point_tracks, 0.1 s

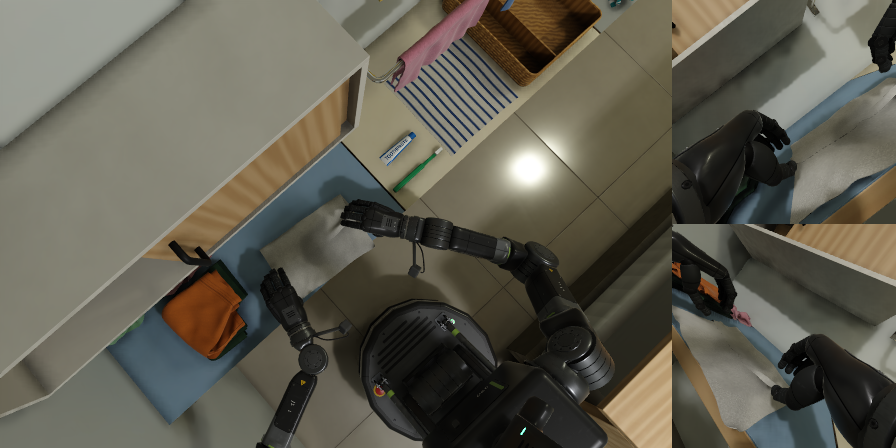R 39 -2 1148, -65 -7 75, -72 -25 -65, 27, tips 15 26 125, 21 68 125, 4 67 125, -13 68 122, -28 70 109. L -137 140 1131, -32 -49 81, 35 73 58, 26, tips 15 -26 124, 21 -67 125, 4 -68 125, -13 -68 122, -27 -70 109. Base. Camera 1179, 0 -12 -99
0: (383.9, 225.8, 1.058)
1: (356.2, 224.6, 1.163)
2: (343.7, 220.1, 1.133)
3: (0.015, 0.026, 0.125)
4: (0.021, 0.068, 0.125)
5: (0.004, 0.067, 0.125)
6: (-0.013, 0.068, 0.122)
7: (-0.028, 0.070, 0.109)
10: (292.9, 307.6, 1.034)
11: (285.5, 283.2, 1.144)
12: (277.9, 271.3, 1.118)
13: (0.015, -0.026, 0.124)
14: (0.021, -0.067, 0.125)
15: (0.004, -0.068, 0.125)
16: (-0.013, -0.068, 0.122)
17: (-0.027, -0.070, 0.109)
base: (0.000, 0.000, 0.000)

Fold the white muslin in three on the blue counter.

0: (389.1, 237.2, 1.046)
1: (362.0, 232.6, 1.154)
2: (348.9, 226.3, 1.122)
3: (0.015, 0.024, 0.125)
4: (0.021, 0.070, 0.125)
5: (0.004, 0.070, 0.125)
6: (-0.013, 0.070, 0.122)
7: (-0.028, 0.073, 0.109)
10: (299.8, 315.5, 1.026)
11: (291.5, 291.1, 1.138)
12: (283.0, 278.3, 1.108)
13: (0.015, -0.024, 0.124)
14: (0.021, -0.069, 0.125)
15: (0.004, -0.070, 0.125)
16: (-0.013, -0.070, 0.122)
17: (-0.027, -0.072, 0.109)
